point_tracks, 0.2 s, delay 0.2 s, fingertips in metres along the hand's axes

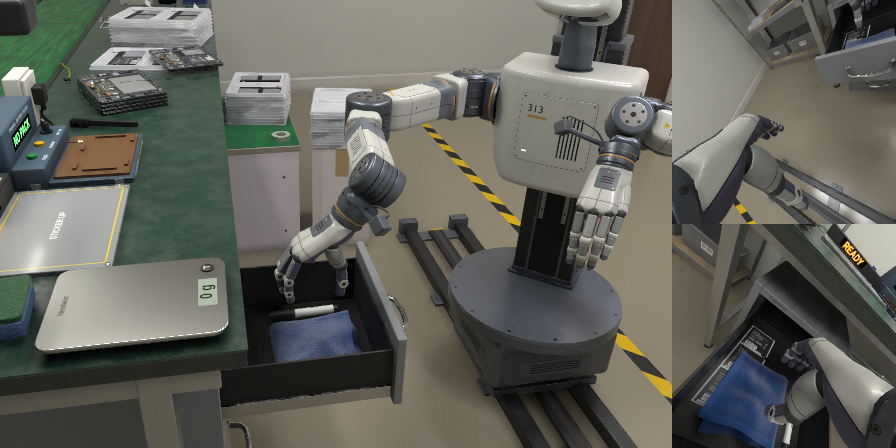R -36 116 1071, -1 87 48, -98 8 -17, 70, tips 15 4 124, 21 89 126, 4 89 126, -12 90 122, -28 90 109. L 429 33 1088, -1 87 49, 52 -41 75, 96, tips 15 12 123, 21 -106 124, 4 -106 125, -13 -107 122, -28 -104 102. Base. Camera 1236, 1 -87 -48
0: (313.6, 229.8, 1.013)
1: (339.7, 288.1, 1.078)
2: (287.7, 293.3, 1.063)
3 thumb: (0.015, 0.004, 0.124)
4 index: (0.021, 0.089, 0.126)
5 middle: (0.004, 0.089, 0.126)
6 ring: (-0.012, 0.090, 0.122)
7 little: (-0.028, 0.090, 0.109)
10: (596.4, 179.5, 1.030)
11: (588.7, 228.3, 1.132)
12: (573.7, 257.1, 1.045)
13 thumb: (0.015, 0.012, 0.123)
14 index: (0.021, -0.106, 0.124)
15 middle: (0.004, -0.106, 0.125)
16 ring: (-0.013, -0.107, 0.122)
17 little: (-0.028, -0.104, 0.102)
base: (0.000, 0.000, 0.000)

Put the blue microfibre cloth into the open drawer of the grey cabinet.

0: (323.1, 179.6, 1.005)
1: (348.7, 241.3, 1.071)
2: (296.6, 245.9, 1.056)
4 index: (0.021, 0.090, 0.126)
6 ring: (-0.012, 0.091, 0.122)
7 little: (-0.027, 0.091, 0.109)
10: (596.4, 179.5, 1.030)
11: (588.8, 228.3, 1.132)
12: (573.7, 257.1, 1.045)
